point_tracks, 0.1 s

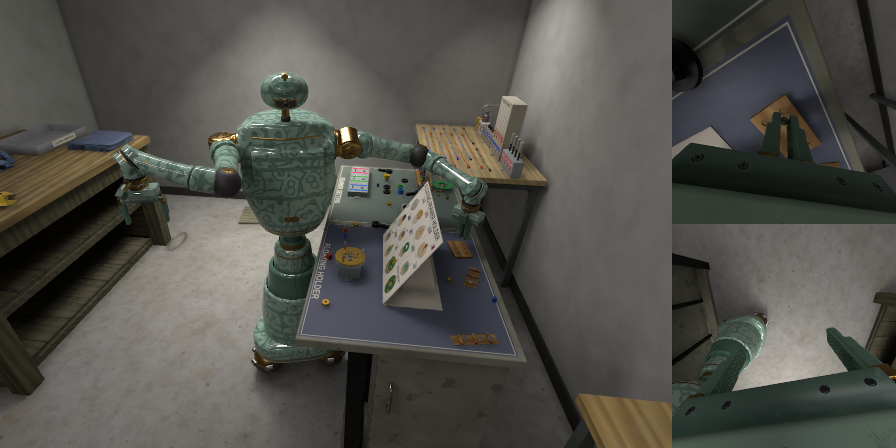R -623 -16 1210, -1 85 52, -99 7 -14, 110. L 513 46 1471, -1 85 53, 67 40 -63, 10. Base. Camera 849, 1 -85 -52
0: (137.1, 185.3, 1.147)
1: (167.5, 216.9, 1.218)
2: (125.9, 219.4, 1.201)
10: (468.6, 208.5, 1.407)
11: (465.8, 236.0, 1.461)
12: (459.2, 232.9, 1.480)
base: (0.000, 0.000, 0.000)

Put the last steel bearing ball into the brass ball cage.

10: (469.3, 199.9, 1.374)
11: (465.2, 227.9, 1.431)
12: (460.7, 225.8, 1.444)
